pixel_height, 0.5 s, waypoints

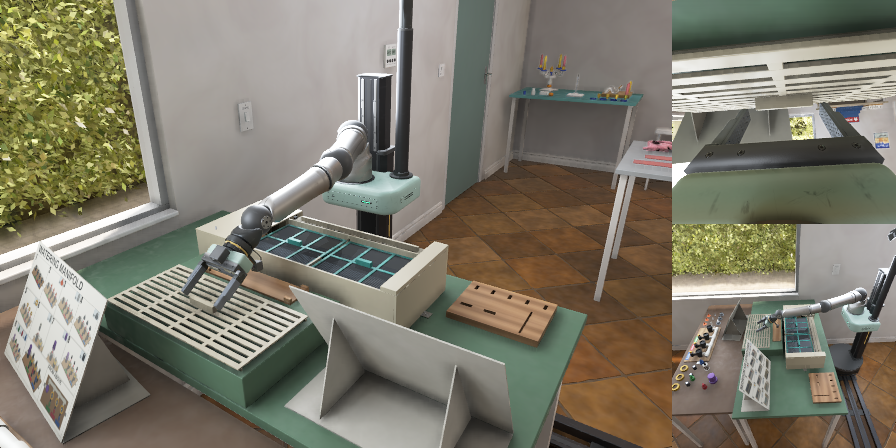R -316 583 954, -49 54 -68, 81 0 -58, 101. Base. Camera 688, -1 40 92, 100 2 0

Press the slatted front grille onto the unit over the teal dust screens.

R203300093500500500500 B500500500
